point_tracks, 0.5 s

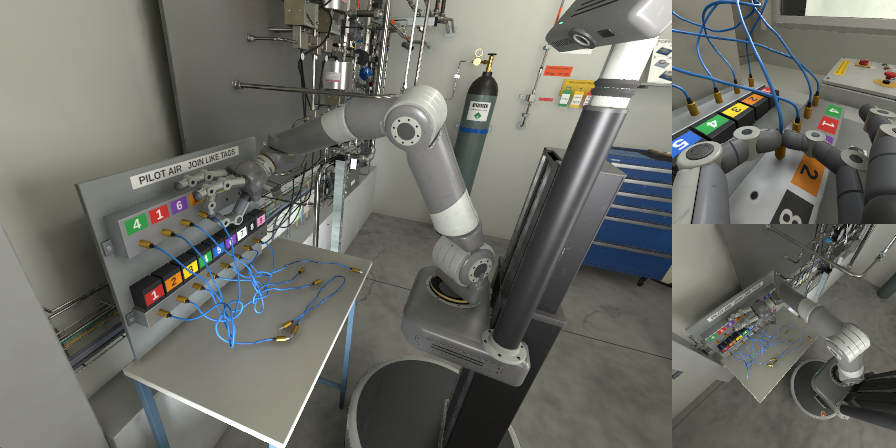R -296 -19 716, -53 71 -46, -11 -60 -79, 0, tips 0 -15 159, 30 96 176, 0 7 161, -30 95 176. Camera 1353, 6 -89 -45
0: (244.3, 182.5, 0.772)
1: (212.2, 217.7, 0.724)
2: (208.5, 212.5, 0.708)
3: (0.000, -0.015, 0.159)
4: (0.030, 0.096, 0.176)
5: (0.000, 0.007, 0.161)
6: (-0.030, 0.095, 0.176)

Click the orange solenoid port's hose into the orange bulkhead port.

0: (239.9, 180.7, 0.778)
1: (207.5, 215.3, 0.731)
2: (203.7, 210.0, 0.715)
3: (0.000, 0.003, 0.147)
4: (0.030, 0.095, 0.176)
5: (0.000, -0.020, 0.141)
6: (-0.030, 0.096, 0.176)
